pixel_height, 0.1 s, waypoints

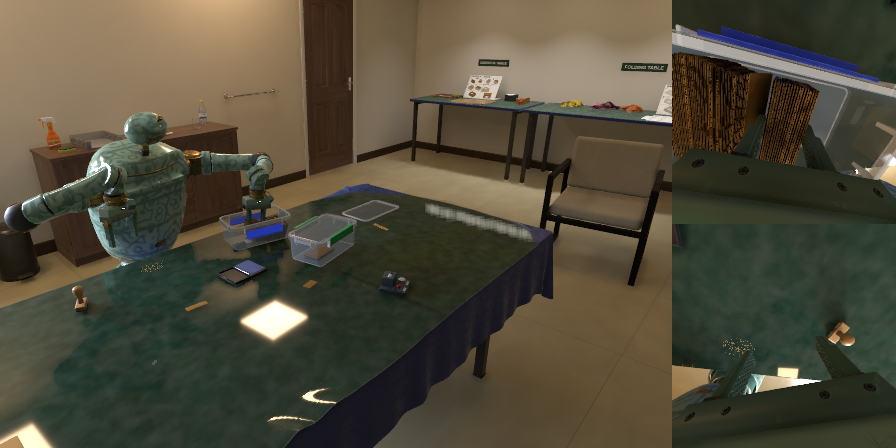R -705 607 1390, 0 100 -1, -38 -1 -93, 84. L -348 733 1806, -10 99 -7, -83 -13 -55, 48. Base. Camera 800, -1 38 93, 100 1 0

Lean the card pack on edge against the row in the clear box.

R123237193501500500500 L256224064500500500494 B500500500
